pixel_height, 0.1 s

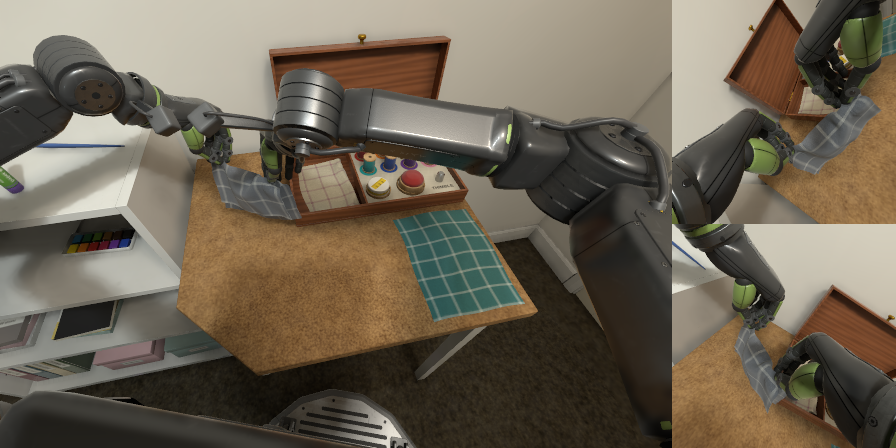R -108 344 377, -21 98 2, -25 -8 97, 0, tips 18 44 122, 23 54 125, 6 46 126, -13 47 122, -28 49 109. L -217 346 427, -1 100 8, -57 6 -82, 0, tips 21 -45 121, 24 -56 126, 5 -38 121, -13 -47 122, -27 -49 109. Base. Head 9 52. Camera 515, 0 79 62, 100 0 0

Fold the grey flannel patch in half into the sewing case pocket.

R272171174498514504500t501523489i497484493m498492495r500500500l501500500 L222150171502509500500t498479489i496518492m500500500r500500500l500500500 B500500500
